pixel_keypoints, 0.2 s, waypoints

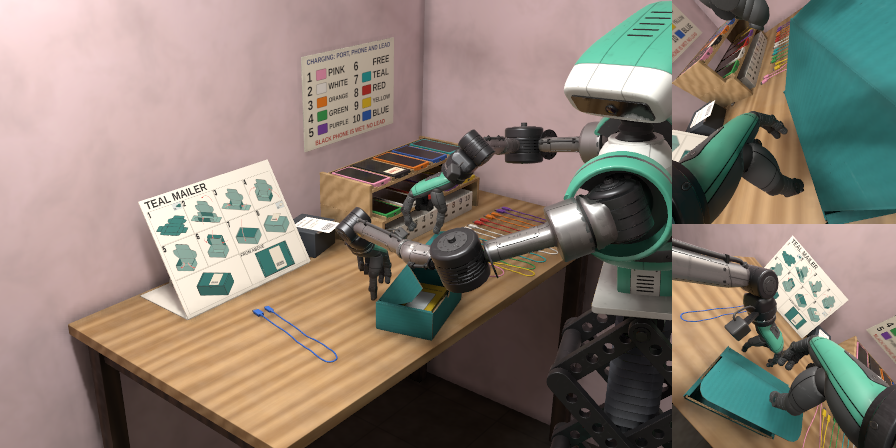R 201 5 1818, 0 93 38, -91 -16 39, 41, tips 14 19 125, 24 75 125, 7 75 125, -10 41 66, -22 40 59. L 102 148 1899, 8 93 35, -32 35 -88, 75, tips 15 -2 125, 24 -91 125, 7 -92 125, -10 -40 66, -21 -40 59. Base. Camera 921, -2 -93 -38

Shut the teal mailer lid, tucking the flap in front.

R589448506599524505576519504t500500500m500499500r500500499l500500500 L543526496541609496552584496t500500500i500500500m500500500r500500500l500500500 B500500500
